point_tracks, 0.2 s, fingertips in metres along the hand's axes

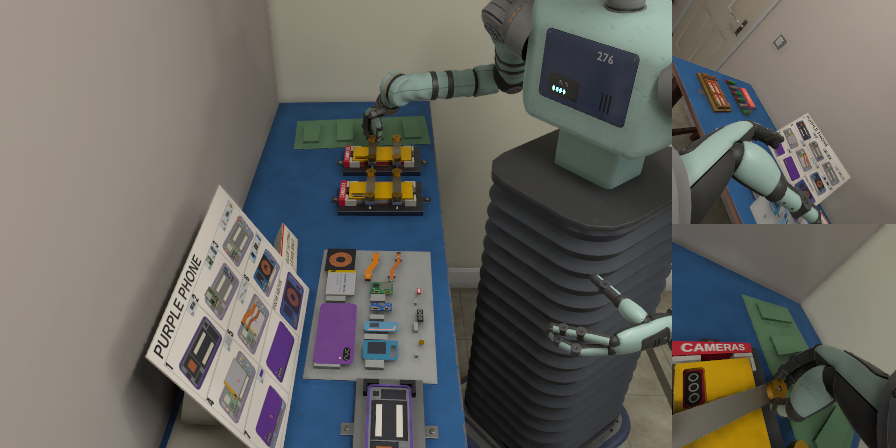R 105 -243 1706, 5 81 58, -51 -48 71, 16, tips 8 25 104, 20 55 105, 4 54 104. L 320 107 808, -69 -45 57, 69 -64 33, 81, tips 13 10 103, 18 -89 104, 3 -89 105. Base. Camera 1688, -5 -81 -59
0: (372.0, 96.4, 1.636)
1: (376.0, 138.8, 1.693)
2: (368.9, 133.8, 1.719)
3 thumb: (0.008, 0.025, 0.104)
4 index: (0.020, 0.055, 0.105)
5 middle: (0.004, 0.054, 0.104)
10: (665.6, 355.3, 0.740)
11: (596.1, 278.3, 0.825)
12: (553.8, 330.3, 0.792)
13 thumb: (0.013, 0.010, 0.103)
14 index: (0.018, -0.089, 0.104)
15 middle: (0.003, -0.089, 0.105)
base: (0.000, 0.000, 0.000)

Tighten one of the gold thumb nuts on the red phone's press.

0: (371.7, 96.5, 1.635)
1: (374.0, 137.9, 1.697)
2: (370.2, 134.9, 1.713)
3 thumb: (0.020, 0.049, 0.094)
4 index: (0.019, 0.043, 0.102)
5 middle: (0.004, 0.044, 0.100)
10: (665.0, 355.9, 0.740)
11: (595.6, 278.8, 0.825)
12: (553.2, 330.9, 0.792)
